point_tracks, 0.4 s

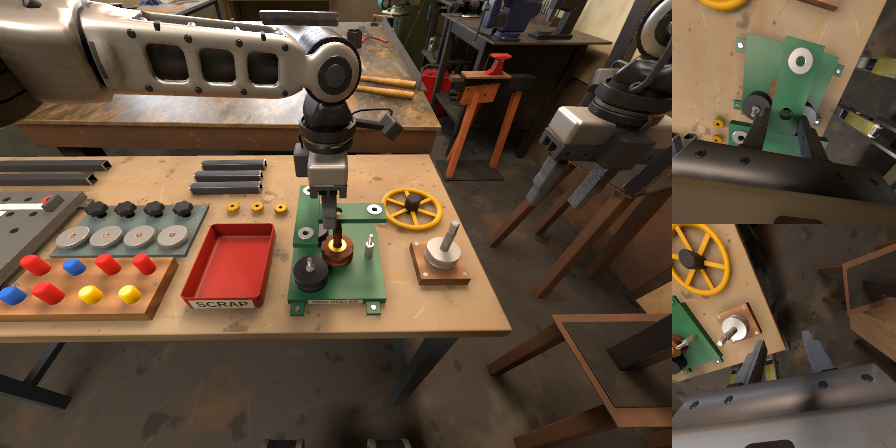R 323 -39 388, 0 70 72, 99 7 -7, 50. L -10 -21 430, 0 70 71, 1 71 -70, 38. Base. Head 0 46. Camera 1232, 0 -70 -72
0: (619.1, 115.0, 0.302)
1: (531.1, 194.7, 0.391)
2: (581.5, 197.8, 0.386)
10: (327.2, 142.2, 0.344)
11: (328.7, 223.0, 0.409)
12: (329.0, 198.7, 0.450)
base: (0.000, 0.000, 0.000)
head: (0.000, 0.798)

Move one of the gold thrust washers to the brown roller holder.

0: (589.1, 116.9, 0.306)
1: (511.5, 195.9, 0.393)
2: (555.3, 198.3, 0.390)
10: (297.9, 111.1, 0.311)
11: (304.9, 202.0, 0.380)
12: (307.0, 181.9, 0.414)
head: (0.001, 0.795)
